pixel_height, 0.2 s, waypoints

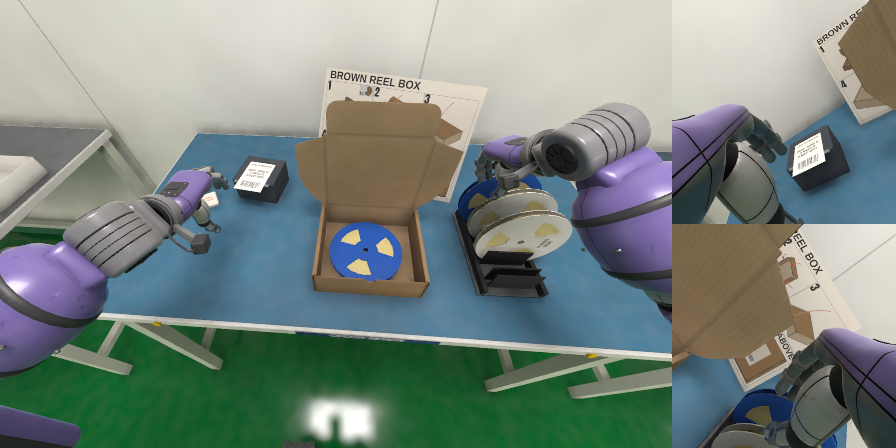R 310 359 389, 24 96 13, -17 -9 98, 30, tips 15 24 124, 21 69 125, 4 70 125, -13 70 122. L -235 383 354, 2 91 42, -3 42 -91, 74, tips 15 -2 125, 21 -91 125, 4 -92 125, -12 -92 122. Base. Camera 556, 0 78 63, 100 0 0

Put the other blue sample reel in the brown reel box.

R496172203495514490501t500500500i500500500m500499500 L217205173500500500499t500500499i500500500m500499500r500500500 B500500500
